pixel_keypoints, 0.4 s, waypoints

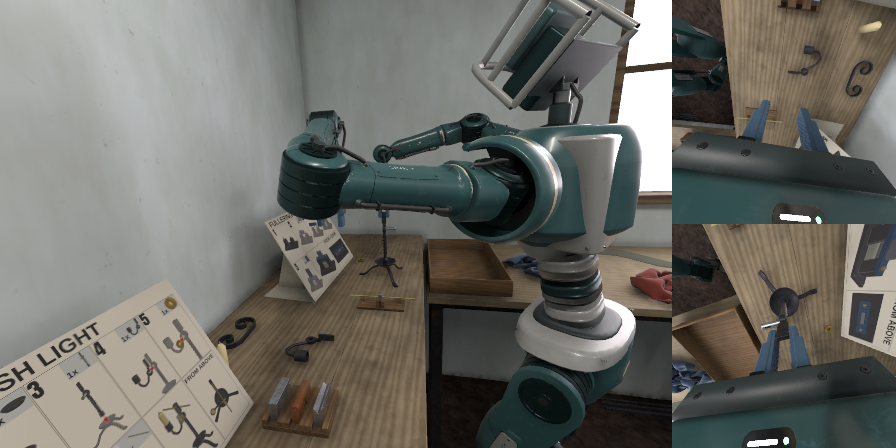R 170 -36 1129, 7 97 25, -95 -2 32, 16. L -12 -7 730, 7 97 25, -94 -3 35, 40. Base. Camera 498, -7 -97 -25

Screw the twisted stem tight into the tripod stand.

R546434501550484503544484499 L490415501 B500500500
